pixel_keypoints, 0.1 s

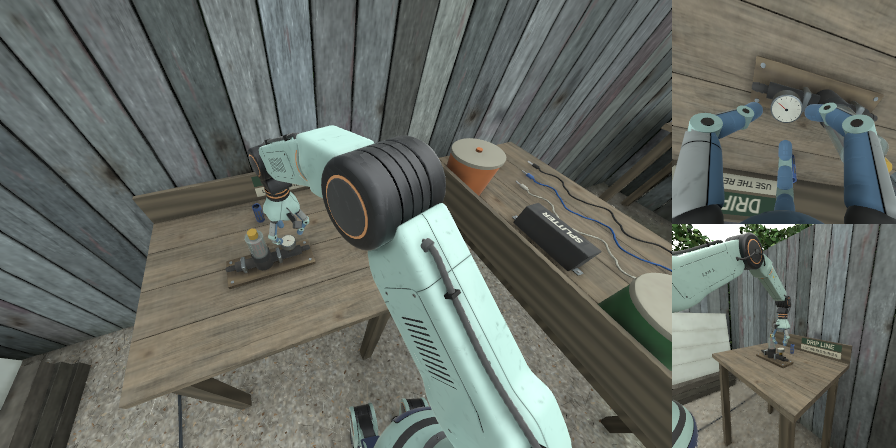R -147 23 720, -1 66 75, -100 7 -7, 55, tips 0 -36 147, 29 19 146, -30 19 147. Base. Camera 700, 0 -66 -76

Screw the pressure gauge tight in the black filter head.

R444447452468493459435496457t500491500i510504500m491503500
